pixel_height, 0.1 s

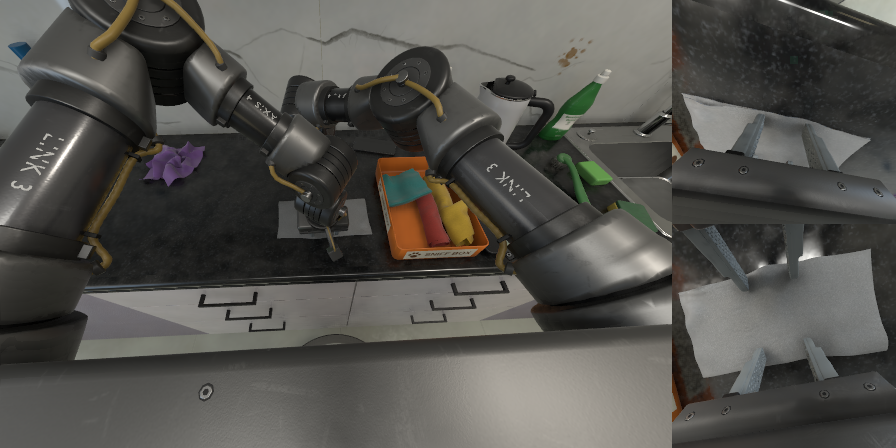R -40 506 417, 3 96 -29, -100 0 -9, 53. L -31 505 316, -2 96 29, -100 0 -9, 53. Base. Head -3 56. Camera 522, 0 83 56, 100 0 0

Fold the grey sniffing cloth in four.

R321202012500500500500 L323231013 B500500500
